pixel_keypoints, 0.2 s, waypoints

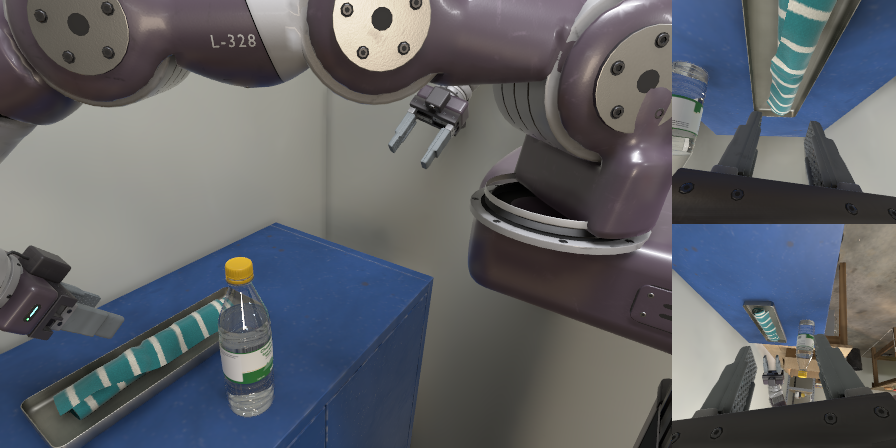R 137 -132 747, -57 82 -7, 77 49 -41, 60. L -297 112 504, 30 42 86, -80 -38 47, 45. Base. Camera 456, 2 -91 -42

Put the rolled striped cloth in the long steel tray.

done
